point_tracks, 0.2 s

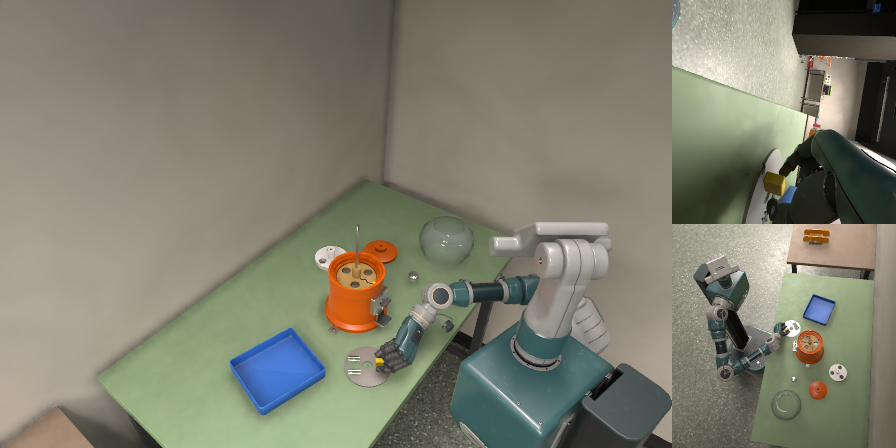R 114 353 1230, -80 48 38, -1 61 -79, 15, tips 15 26 125, 15 68 126, 6 43 70, -10 41 62, -21 39 57. Base. Camera 1910, -1 -79 -61
0: (419.4, 342.2, 1.185)
1: (378.8, 354.3, 1.244)
2: (379.8, 365.7, 1.217)
3: (0.015, 0.026, 0.125)
4: (0.015, 0.068, 0.126)
5: (0.006, 0.043, 0.070)
6: (-0.010, 0.041, 0.062)
7: (-0.021, 0.039, 0.057)
base: (0.000, 0.000, 0.000)

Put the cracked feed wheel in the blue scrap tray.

0: (421.2, 339.9, 1.181)
1: (380.4, 352.2, 1.240)
2: (381.4, 363.5, 1.212)
5: (0.007, 0.044, 0.073)
6: (-0.010, 0.041, 0.064)
7: (-0.021, 0.039, 0.059)
